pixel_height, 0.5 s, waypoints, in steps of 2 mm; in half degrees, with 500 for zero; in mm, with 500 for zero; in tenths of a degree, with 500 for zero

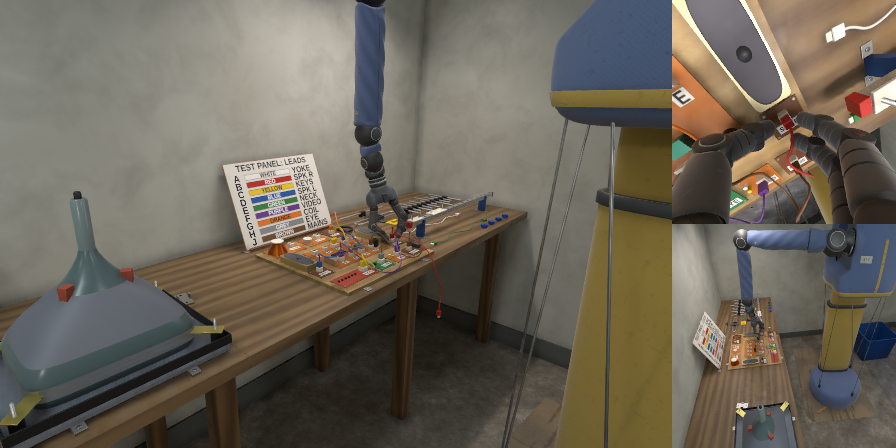R 195 461 1402, 28 96 -6, 94 -26 24, 22, tips 0 -22 176, 15 25 179, -15 20 177. Base. Camera 1232, 0 29 96, 100 0 0

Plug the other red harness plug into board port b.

R389230391500500500502t500498500i500498499m500502501
